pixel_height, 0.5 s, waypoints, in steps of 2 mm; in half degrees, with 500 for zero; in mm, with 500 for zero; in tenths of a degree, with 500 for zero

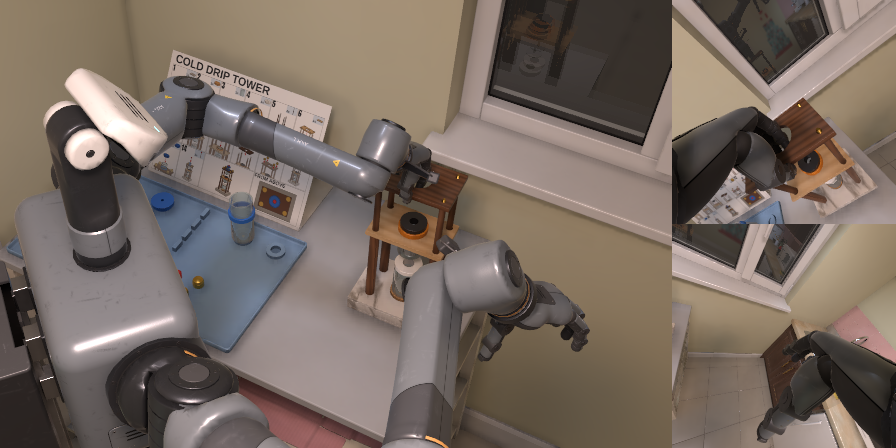R 285 978 733, 0 100 0, 92 0 40, 96, tips 17 -13 122, 29 106 123, 6 107 125, -18 107 121. L 177 1167 1209, 2 100 2, -44 3 -90, 20, tips 17 -29 123, 25 -65 124, 6 -66 124, -14 -43 57. Base. Camera 2315, 2 72 69, 100 -3 0

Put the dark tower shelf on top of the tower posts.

R524338669 L410193569500500500485t503477492i499512496m500511496r500500500 B500500500
